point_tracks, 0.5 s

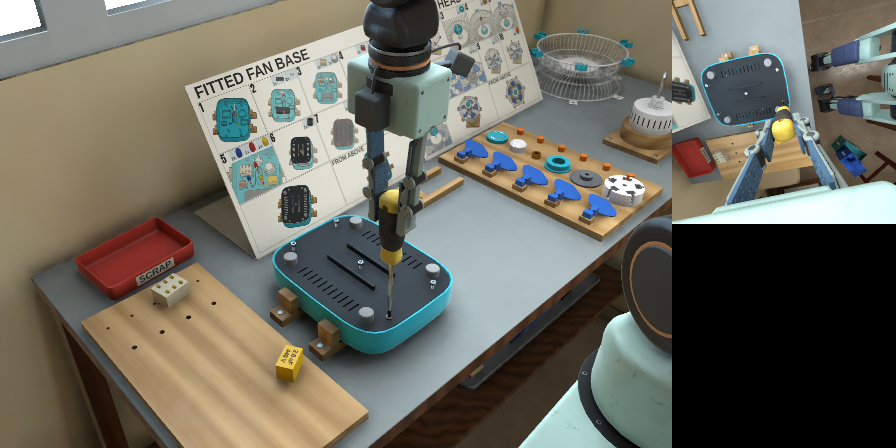R 67 -18 774, 1 80 60, 72 41 -56, 31. Base. Camera 1469, -1 -81 -59
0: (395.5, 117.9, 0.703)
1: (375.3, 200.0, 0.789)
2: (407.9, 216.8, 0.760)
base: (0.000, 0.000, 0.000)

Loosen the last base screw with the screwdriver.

0: (398.8, 119.8, 0.703)
1: (376.3, 209.8, 0.775)
2: (411.4, 209.9, 0.774)
